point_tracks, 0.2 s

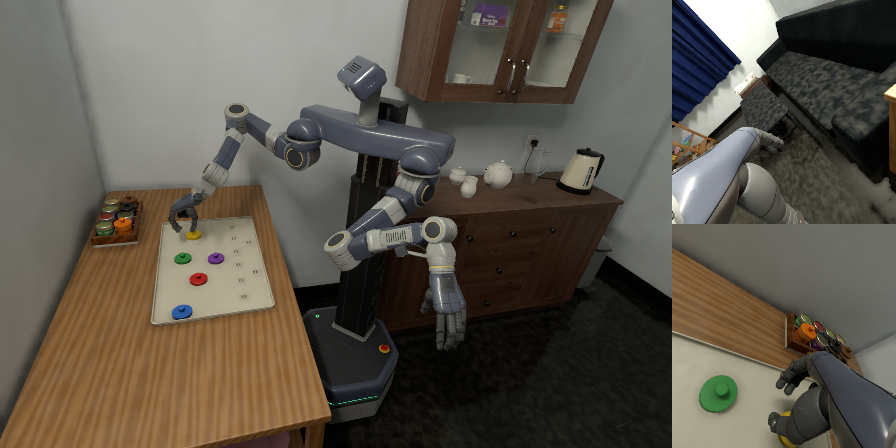R -524 14 1335, -9 86 51, -100 -9 -4, 31, tips 15 24 124, 24 70 126, 6 69 126, -10 40 66, -21 39 59. L 238 251 942, -9 86 51, -17 -52 84, 96, tips 15 12 123, 21 -106 124, 4 -106 125, -13 -107 122, -28 -104 102. Base. Camera 817, 9 -86 -50
0: (180.5, 196.4, 1.274)
1: (191.6, 227.8, 1.336)
2: (176.9, 226.5, 1.334)
3: (0.015, 0.024, 0.124)
4: (0.024, 0.070, 0.126)
5: (0.006, 0.069, 0.126)
6: (-0.010, 0.040, 0.066)
7: (-0.021, 0.039, 0.059)
10: (443.5, 287.8, 0.881)
11: (423.3, 308.9, 0.991)
12: (441.6, 344.0, 0.894)
13: (0.015, 0.012, 0.123)
14: (0.021, -0.106, 0.124)
15: (0.004, -0.106, 0.125)
16: (-0.013, -0.107, 0.122)
17: (-0.028, -0.104, 0.102)
base: (0.000, 0.000, 0.000)

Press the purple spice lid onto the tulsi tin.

0: (192.4, 203.1, 1.258)
1: (203.4, 234.2, 1.322)
2: (188.1, 233.7, 1.316)
3: (0.014, 0.024, 0.124)
10: (443.5, 287.8, 0.882)
11: (423.3, 308.8, 0.991)
12: (441.6, 343.9, 0.894)
